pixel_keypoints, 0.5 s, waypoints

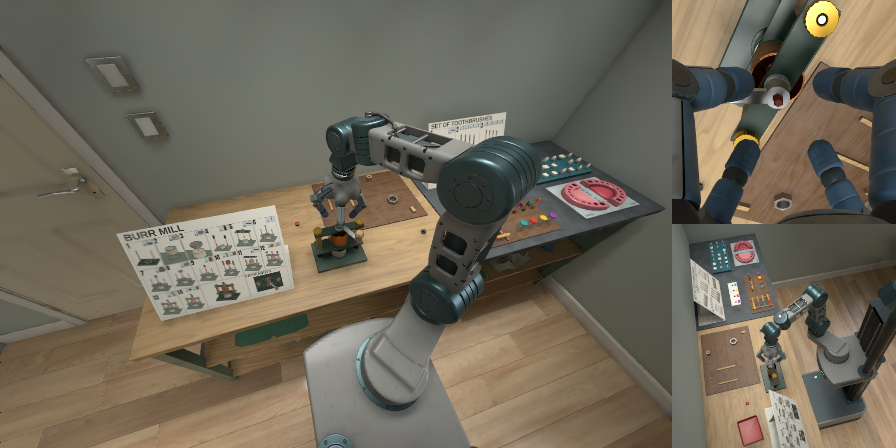R 9 -33 697, -6 60 80, -1 -80 60, 63, tips 0 -41 157, 41 0 157, 0 41 157, -41 0 158. Base. Head -15 50. Camera 1561, 0 -64 -76

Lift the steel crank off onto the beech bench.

R504457556501508559502485538t500510500i490500500m500489500r512500500 B500500500
